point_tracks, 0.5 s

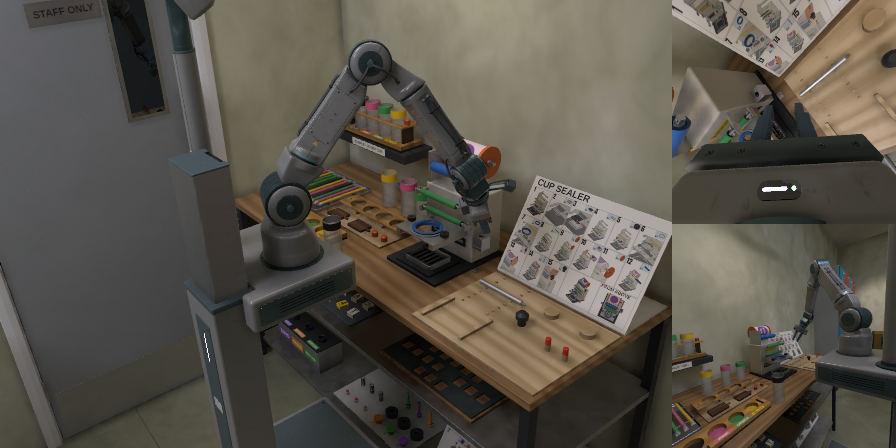R 397 -1 1697, 35 56 75, 2 79 -61, 30. Base. Camera 1785, -7 -89 -46
0: (475.5, 196.0, 1.607)
1: (482.2, 215.4, 1.712)
2: (485.2, 230.2, 1.682)
base: (0.000, 0.000, 0.000)

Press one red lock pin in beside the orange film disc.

0: (507.4, 235.7, 1.532)
1: (503.9, 260.1, 1.634)
2: (515.9, 272.6, 1.599)
